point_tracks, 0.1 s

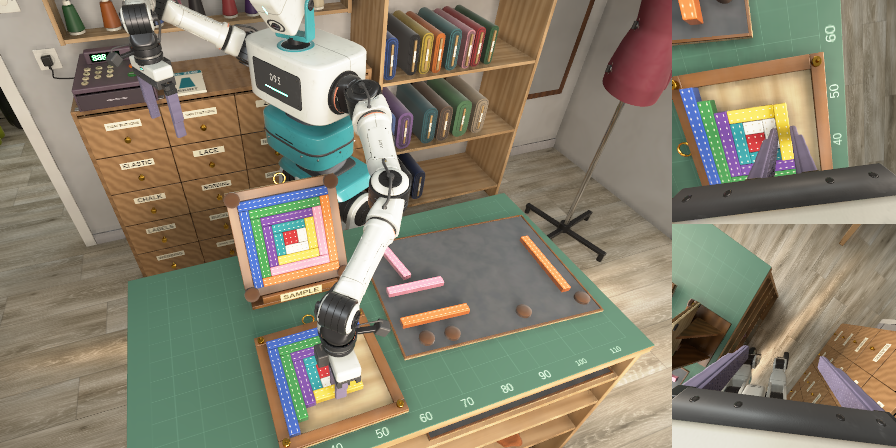R -443 -268 1175, 0 74 67, -69 -48 53, 128. L 5 347 956, 0 74 67, 32 64 -70, 23. Base. Camera 939, 0 -74 -68
0: (153.7, 77.5, 1.095)
1: (180.7, 131.8, 1.136)
2: (152.9, 111.4, 1.215)
10: (337.3, 354.8, 0.875)
11: (340.4, 394.1, 0.941)
12: (334.0, 376.3, 0.971)
base: (0.000, 0.000, 0.000)

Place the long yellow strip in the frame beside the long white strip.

0: (153.8, 77.5, 1.095)
1: (180.7, 131.8, 1.136)
2: (152.9, 111.4, 1.215)
10: (337.3, 354.7, 0.875)
11: (341.3, 397.2, 0.936)
12: (332.7, 373.1, 0.976)
